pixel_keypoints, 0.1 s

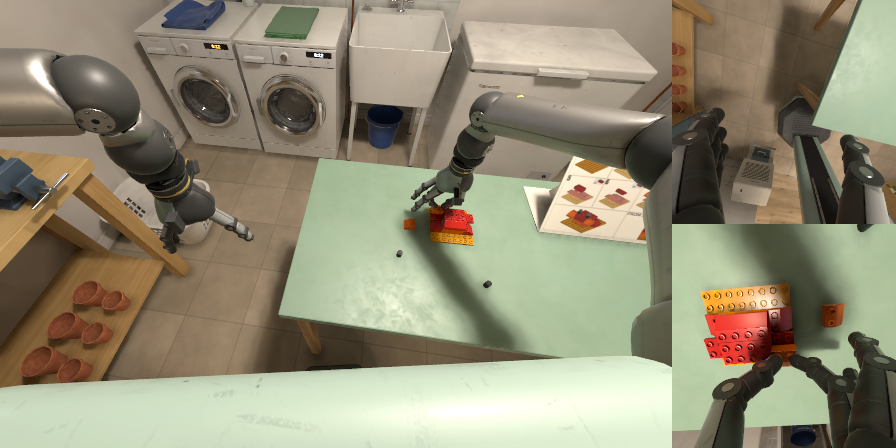R 315 -58 800, -1 55 83, -99 -11 6, 7, tips 0 -11 145, 23 78 145, 0 14 147, -23 77 145. L -258 26 547, 0 56 83, 100 -4 2, 126, tips 0 76 145, 23 -74 147, 0 -74 147, -23 -74 147. Base. Camera 1527, 0 -56 -83

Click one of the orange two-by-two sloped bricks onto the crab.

R618429504606471504600470503t500508496i500500500m500486494r500500500 L347462500 B500500500
